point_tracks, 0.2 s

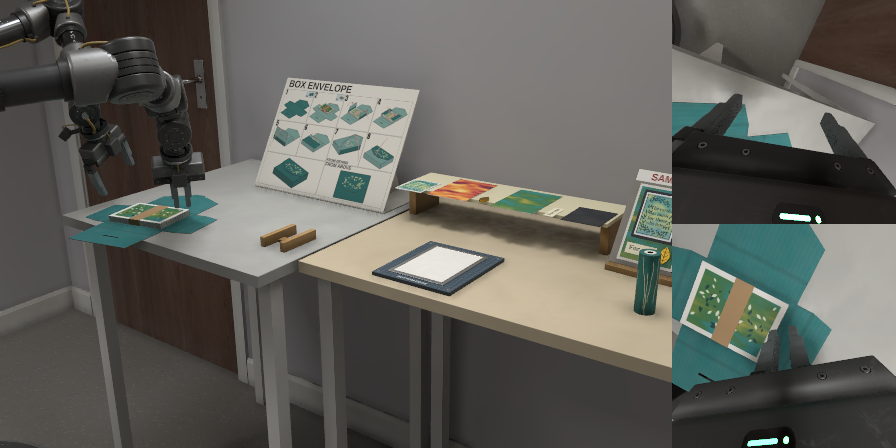R -351 -52 1798, -4 73 68, 98 -11 18, 15. L -552 -122 1978, 17 73 66, 39 -67 64, 110. Base. Camera 576, -3 -94 -33
0: (176.3, 158.7, 1.716)
1: (173.6, 201.0, 1.795)
2: (189.0, 199.3, 1.801)
10: (97.2, 136.0, 1.899)
11: (129.3, 158.6, 2.019)
12: (99.9, 191.0, 1.936)
base: (0.000, 0.000, 0.000)

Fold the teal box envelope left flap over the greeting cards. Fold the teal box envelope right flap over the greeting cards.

0: (179.5, 159.6, 1.709)
1: (180.5, 201.4, 1.791)
2: (195.9, 200.5, 1.791)
10: (97.4, 138.8, 1.899)
11: (129.4, 160.8, 2.020)
12: (100.6, 193.8, 1.938)
